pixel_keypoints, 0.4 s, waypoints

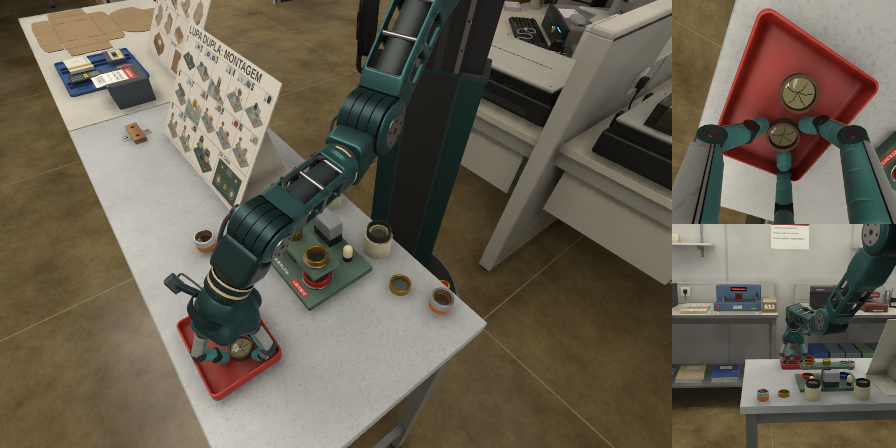R -153 196 596, -1 69 73, 81 -42 41, 42, tips 0 -29 152, 25 14 152, -25 15 152. Base. Camera 588, 1 -69 -73

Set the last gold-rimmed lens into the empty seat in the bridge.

R389593436382678440427641450t500493500i506504500m494503500 B500500500
